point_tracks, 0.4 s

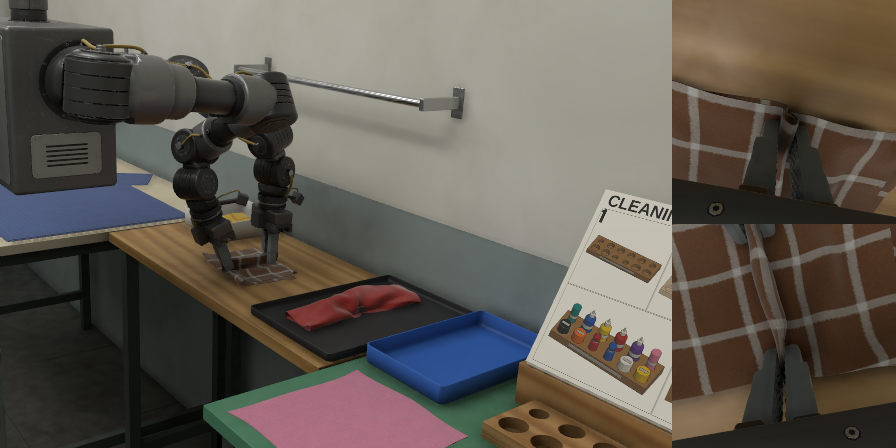R -246 90 1766, 26 85 47, 58 25 -78, 5. L -157 78 1832, -8 97 25, 58 25 -77, 11. Base. Camera 598, 5 -96 -27
0: (208.2, 217.7, 1.711)
1: (223.3, 261.3, 1.776)
2: (228.4, 264.5, 1.757)
10: (271.1, 206.4, 1.802)
11: (271.5, 258.0, 1.820)
12: (264.6, 254.3, 1.844)
base: (0.000, 0.000, 0.000)

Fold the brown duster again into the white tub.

0: (208.4, 217.7, 1.711)
1: (223.2, 261.3, 1.777)
2: (228.6, 264.7, 1.756)
10: (271.2, 205.5, 1.802)
11: (275.1, 259.0, 1.807)
12: (261.3, 251.6, 1.856)
